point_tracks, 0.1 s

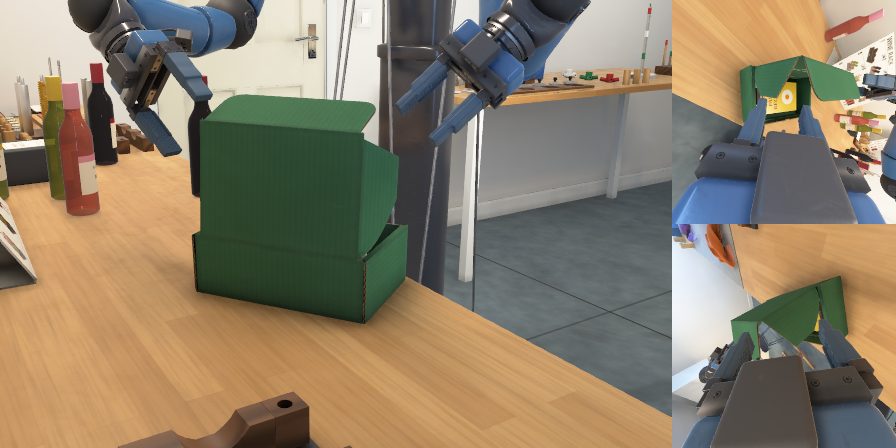R -201 -136 912, 60 76 -25, -51 61 60, 94. L 105 -127 841, -73 69 5, -65 -71 28, 47. Base. Camera 371, 0 -95 -30
0: (134.3, 55.9, 0.943)
1: (199.5, 88.0, 0.878)
2: (166.4, 148.7, 0.947)
10: (494.5, 49.6, 0.836)
11: (402.8, 100.3, 0.851)
12: (440.7, 137.2, 0.832)
base: (0.000, 0.000, 0.000)

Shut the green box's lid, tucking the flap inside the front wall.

0: (134.4, 55.9, 0.943)
1: (199.6, 88.0, 0.878)
2: (166.5, 148.6, 0.947)
10: (493.8, 54.9, 0.808)
11: (387.0, 93.1, 0.835)
12: (446.5, 158.2, 0.817)
